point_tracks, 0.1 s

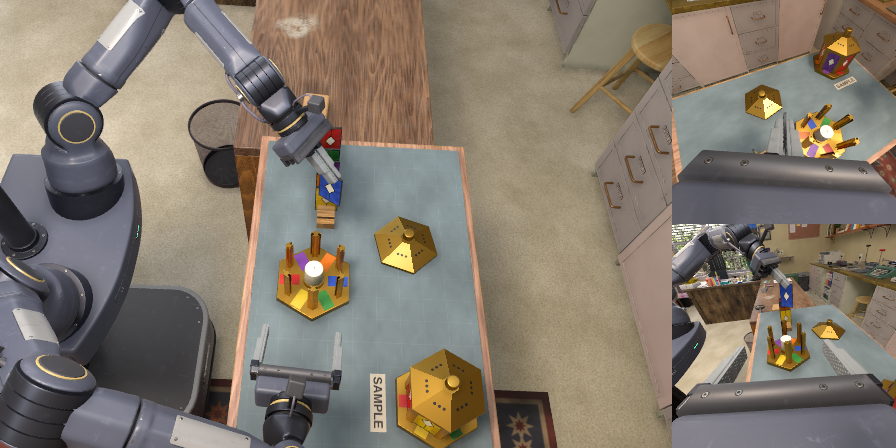R -57 187 922, 8 -67 74, 99 11 -1, 110. L -7 -94 1085, 58 72 40, -54 70 -47, 3. Base. Camera 1100, 6 -53 -85
0: (290.3, 401.9, 0.834)
1: (261.5, 331.7, 0.923)
2: (339.4, 340.6, 0.922)
10: (293.8, 126.2, 1.037)
11: (328.0, 178.5, 1.079)
12: (334.4, 170.9, 1.090)
base: (0.000, 0.000, 0.000)

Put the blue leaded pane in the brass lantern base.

0: (290.3, 402.0, 0.834)
1: (261.5, 331.7, 0.923)
2: (339.5, 340.6, 0.922)
10: (300.8, 127.7, 1.029)
11: (329.6, 184.4, 1.065)
12: (336.7, 178.5, 1.073)
